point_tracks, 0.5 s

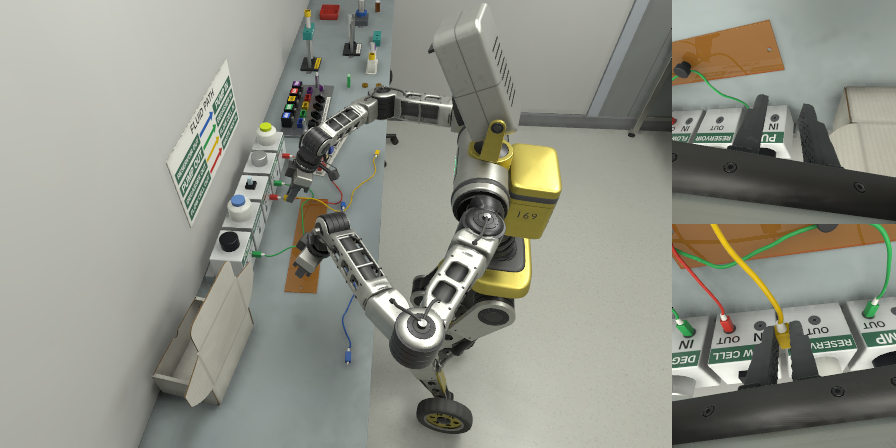R -133 -83 1344, -40 65 65, 5 72 -69, 13. L -77 106 1128, -34 47 81, -51 63 -58, 32. Base. Camera 1047, -3 -69 -72
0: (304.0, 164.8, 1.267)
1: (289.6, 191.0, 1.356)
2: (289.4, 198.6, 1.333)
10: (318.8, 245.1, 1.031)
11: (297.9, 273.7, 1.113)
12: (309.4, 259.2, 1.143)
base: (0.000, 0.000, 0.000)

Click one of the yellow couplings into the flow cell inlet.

0: (293.2, 164.4, 1.280)
1: (280.3, 190.0, 1.370)
2: (279.0, 194.6, 1.356)
